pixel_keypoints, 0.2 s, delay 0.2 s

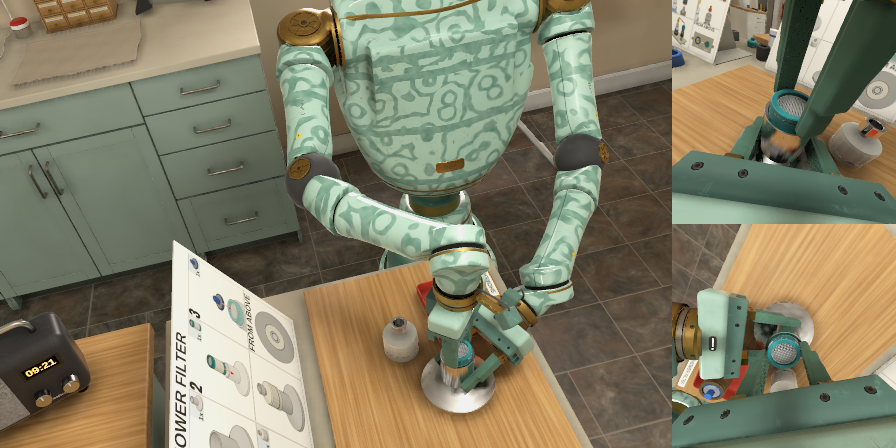R 190 192 1002, 13 74 66, -50 62 -60, 43. L 192 237 1038, -73 68 -6, -54 -51 67, 54. Base. Camera 947, -14 -73 -67

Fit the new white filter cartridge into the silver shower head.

R620607502630655506610712496 L670640500605697497631736503 B500500500
